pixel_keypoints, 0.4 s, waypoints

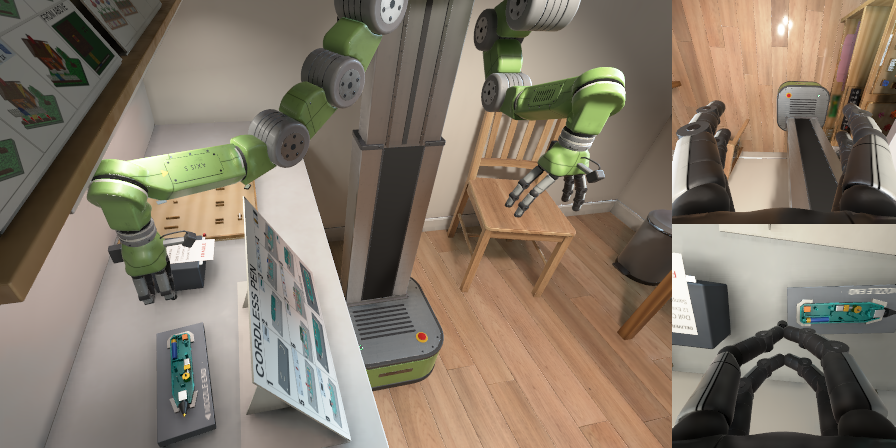R -350 135 751, -5 77 64, 34 61 -71, 0, tips 19 -7 146, 18 6 146, -18 6 146, -18 -5 146. L 471 -45 856, -5 77 63, -98 10 -20, 126, tips 18 74 147, 18 -74 147, -18 -74 147, -18 74 147. Base. Camera 734, 5 -77 -63

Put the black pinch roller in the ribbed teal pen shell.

R308535499325594500325605500t500509496i500487494m500487494r500512495 L728399500677473500732465500 B579501499
